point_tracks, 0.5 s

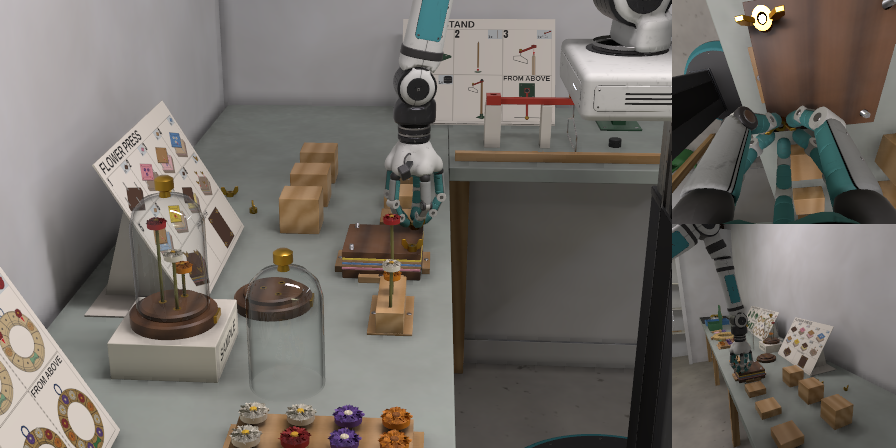R 144 -13 1889, 1 94 35, -38 -32 87, 22, tips 0 -19 146, 19 -7 147, 11 16 147, -11 15 147, -19 -6 147. Base. Camera 730, -1 -94 -35
0: (412.9, 154.3, 1.847)
1: (417.0, 219.4, 1.871)
2: (407.1, 212.3, 1.908)
3: (0.000, -0.019, 0.146)
4: (0.019, -0.007, 0.147)
5: (0.011, 0.016, 0.147)
6: (-0.011, 0.015, 0.147)
7: (-0.019, -0.006, 0.147)
base: (0.000, 0.000, 0.000)

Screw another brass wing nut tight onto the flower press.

0: (415.9, 154.2, 1.846)
1: (409.8, 219.2, 1.872)
2: (420.1, 212.4, 1.905)
4: (0.018, -0.004, 0.146)
5: (0.012, 0.016, 0.146)
6: (-0.012, 0.014, 0.146)
7: (-0.017, -0.010, 0.147)
